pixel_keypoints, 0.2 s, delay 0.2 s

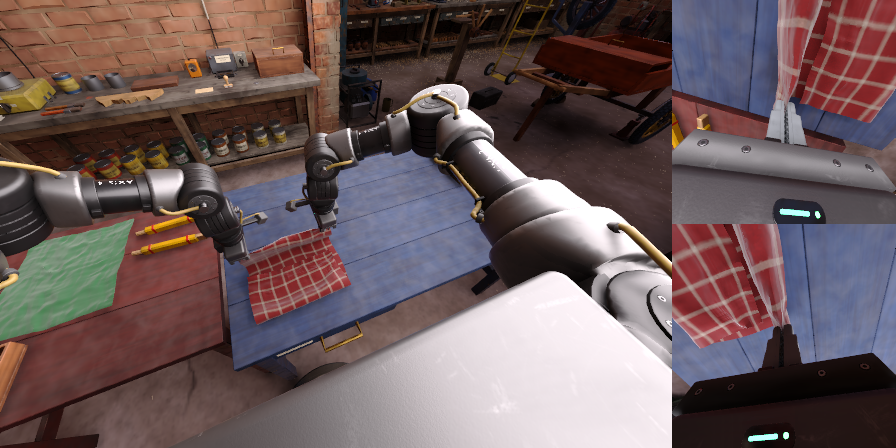R -45 10 726, -5 50 86, -37 -81 45, 2. L -269 91 661, -6 51 86, 37 81 -45, 2. Base. Camera 1459, 0 -63 -78

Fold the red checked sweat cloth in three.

R491493466490521478489516471 L398542460411566475411559468 B500500500
